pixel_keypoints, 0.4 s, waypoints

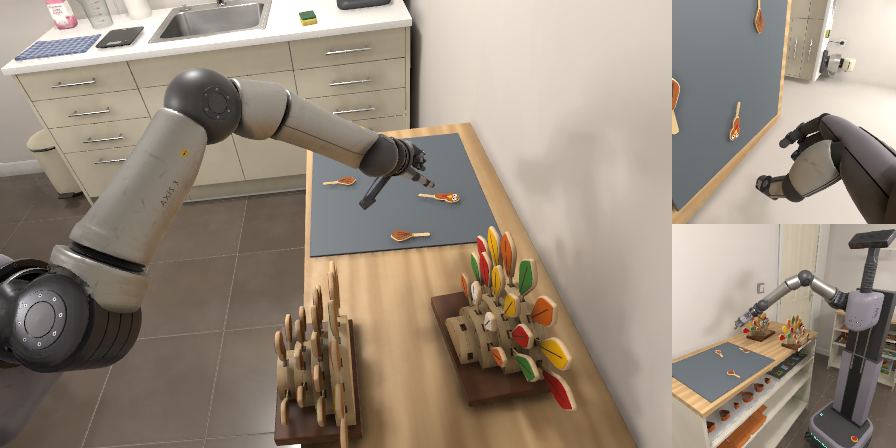R 178 -98 898, 77 39 51, -16 -65 74, 27, tips 12 12 104, 12 67 105, 6 37 62, -9 34 55. Base. Camera 712, -11 -74 -67

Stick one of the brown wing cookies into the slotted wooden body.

R546383501592438498585415503t500500500i500500500m500500500r500500500 B496516499
